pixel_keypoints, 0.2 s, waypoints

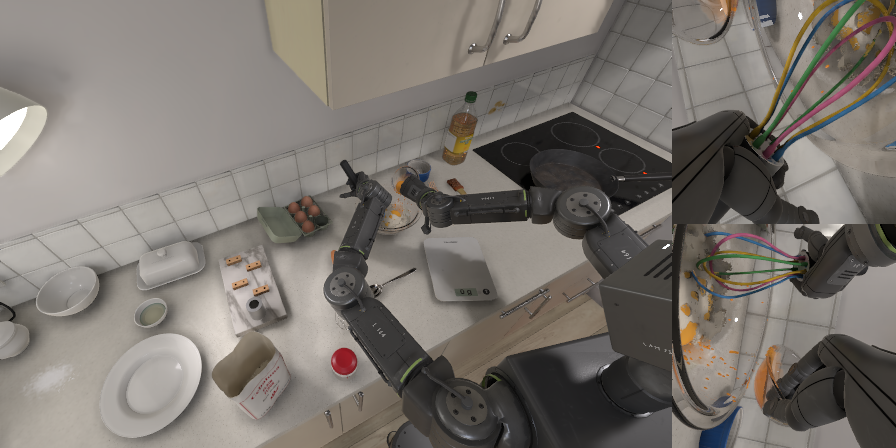R 244 -111 1037, 34 -24 91, -87 -46 20, 0, tips 15 31 105, 17 43 106, 4 40 103, -10 41 102, -22 46 92. L 43 -113 1070, -70 4 71, -56 59 -58, 9, tips 13 -2 105, 17 -25 71, 5 -23 65, -7 -20 63, -14 -28 82. Base. Camera 836, -4 -66 -75

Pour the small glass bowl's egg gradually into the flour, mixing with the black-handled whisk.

R571452497578448500573444500t501524490i499485494m500498499r500499499l499499499 L541440500511450502513445497t499499500i500501498m500500499r500500497l502501499 B500500500
